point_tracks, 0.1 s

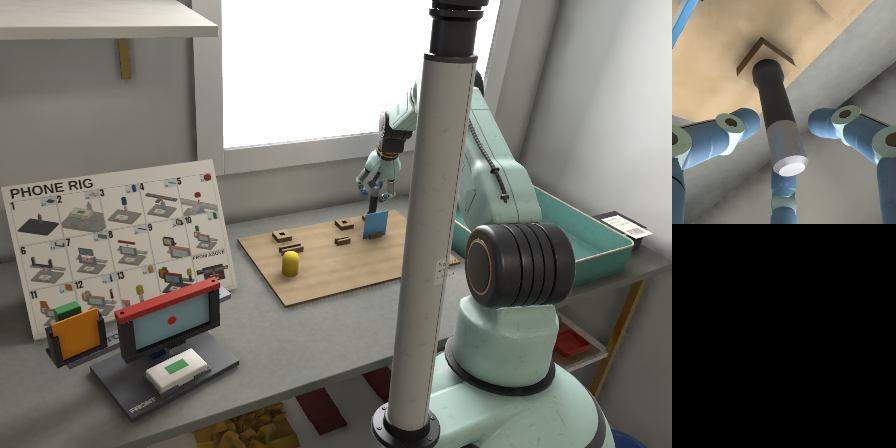R 111 -92 1568, -15 61 78, -58 -69 43, 38, tips 0 -27 147, 23 14 147, -23 13 147. Base. Camera 772, 8 -87 -48
0: (383.8, 160.2, 1.475)
1: (380.8, 197.1, 1.555)
2: (368.3, 183.4, 1.581)
3: (0.000, -0.027, 0.147)
4: (0.023, 0.014, 0.147)
5: (-0.023, 0.013, 0.147)
base: (0.000, 0.000, 0.000)

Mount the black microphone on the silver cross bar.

0: (383.8, 160.2, 1.475)
1: (378.3, 194.4, 1.560)
2: (370.7, 186.0, 1.576)
3: (0.000, -0.014, 0.147)
4: (0.012, 0.008, 0.147)
5: (-0.012, 0.007, 0.147)
